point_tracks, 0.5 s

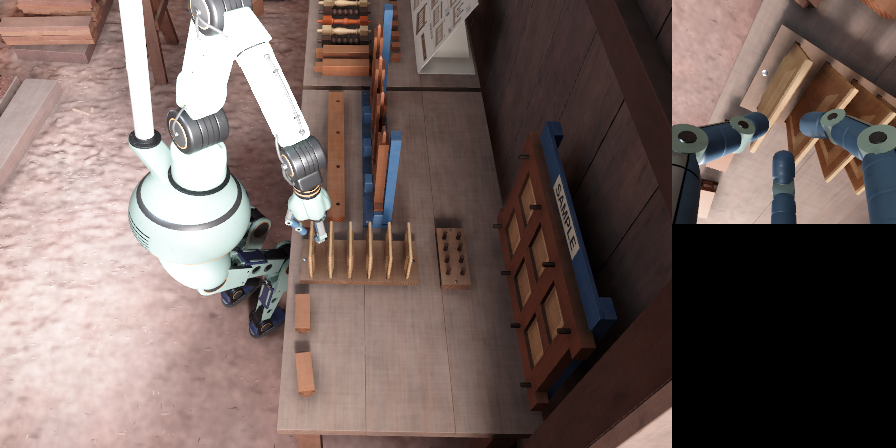R -55 14 1399, 5 59 81, 100 -2 -4, 28, tips 0 -22 146, 19 11 146, -19 11 146. Base. Camera 1289, 0 -59 -81
0: (307.7, 197.3, 1.303)
1: (301.9, 229.1, 1.400)
2: (321.9, 228.7, 1.398)
3: (0.000, -0.022, 0.146)
4: (0.019, 0.011, 0.146)
5: (-0.019, 0.011, 0.146)
base: (0.000, 0.000, 0.000)

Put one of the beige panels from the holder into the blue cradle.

0: (308.0, 201.3, 1.315)
1: (302.1, 232.6, 1.413)
2: (322.1, 232.3, 1.411)
3: (0.000, -0.022, 0.147)
